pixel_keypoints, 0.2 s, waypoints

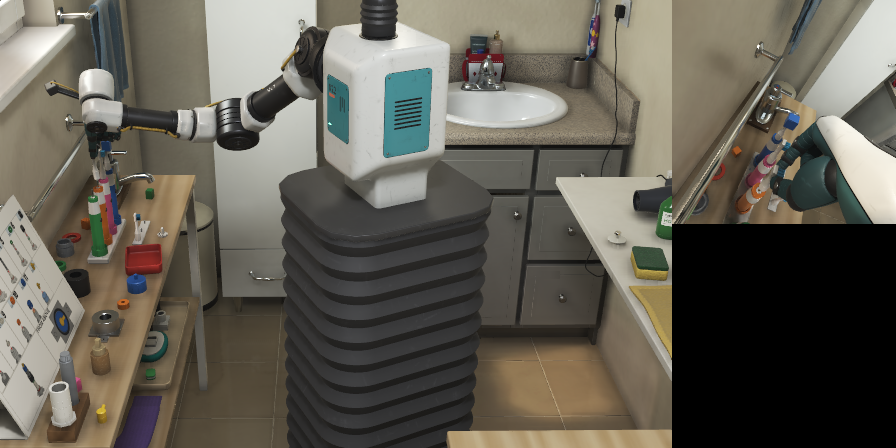R -567 -171 2102, -21 87 45, 4 -45 89, 0, tips 15 37 124, 16 57 125, 6 45 63, -10 43 56, -22 42 51. Base. Camera 1040, 0 -90 -44

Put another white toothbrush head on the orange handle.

R265321500t502513496i502487495m500500500r500500500l500500500 B500500500
